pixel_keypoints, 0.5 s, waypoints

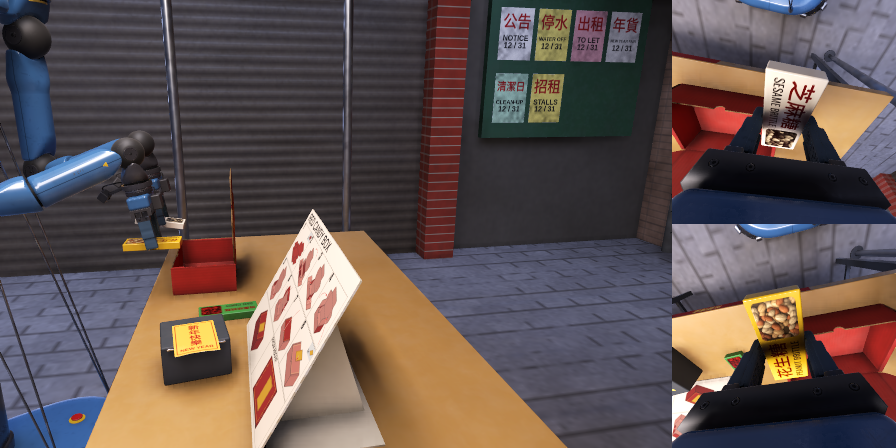R -460 42 1222, 17 94 28, -19 -25 95, 55. L -515 -15 1433, 17 94 29, -19 -25 95, 55. Base. Camera 502, 1 -97 -26

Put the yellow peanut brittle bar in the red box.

R346474504357547507359536501 L353454482371506481369515486 B500500500
